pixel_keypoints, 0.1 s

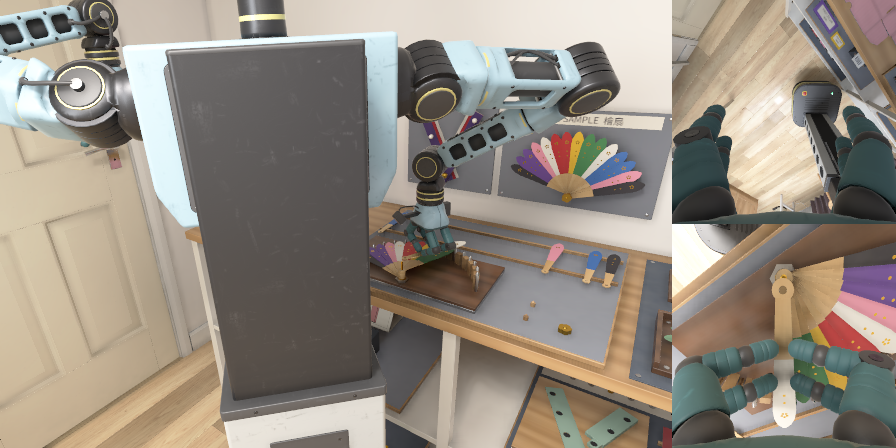R 215 73 990, 6 92 40, -40 -34 85, 7, tips 19 -12 108, 19 11 109, -19 13 109, -19 -14 108. L -440 -181 874, 5 92 39, 99 -11 13, 112, tips 19 66 131, 19 -66 131, -19 -66 131, -19 66 131. Base. Camera 1322, -5 -92 -40

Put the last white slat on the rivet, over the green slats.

R588476499589550502584545496t500501499i500497498m500496498r500504498 L272276500320363500253372500 B500500500
